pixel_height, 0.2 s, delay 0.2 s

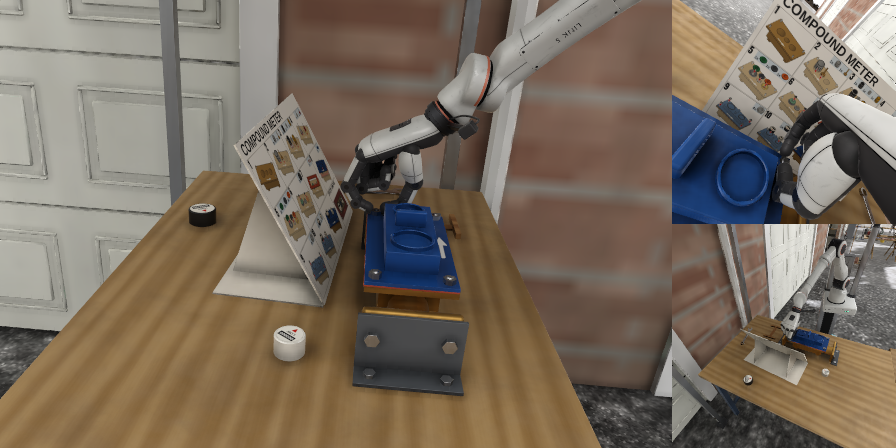R 98 405 986, -8 100 2, -98 -8 16, 0, tips 21 52 155, 27 84 158, 9 64 89, -14 61 80, -31 59 73. Base. Camera 516, 2 40 92, 100 -6 0

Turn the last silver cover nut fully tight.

R376211112499503500505t499496500i498504500m500500501r500500500l501500500 B500500499
